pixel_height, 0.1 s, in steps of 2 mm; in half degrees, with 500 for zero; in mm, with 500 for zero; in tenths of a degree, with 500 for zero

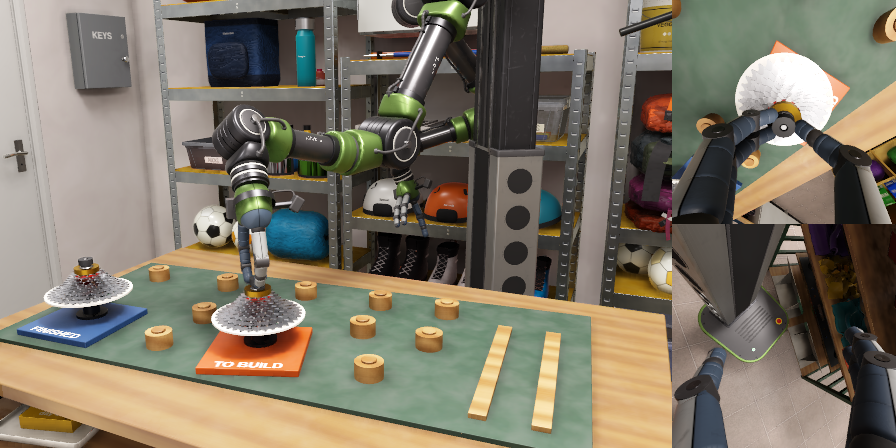R 219 443 1703, 8 82 -56, -58 -42 -70, 126, tips 0 -75 146, 12 74 147, -12 74 147. L -135 318 923, 0 100 1, 32 1 -95, 17, tips 0 19 145, 12 -15 146, -12 -16 147. Base. Camera 1352, 0 24 97, 100 2 0

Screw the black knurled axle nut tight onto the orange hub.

R412226455500500500500i500500500m500500500 L256275517500568501485t500495498i500504498m500505498 B500500500
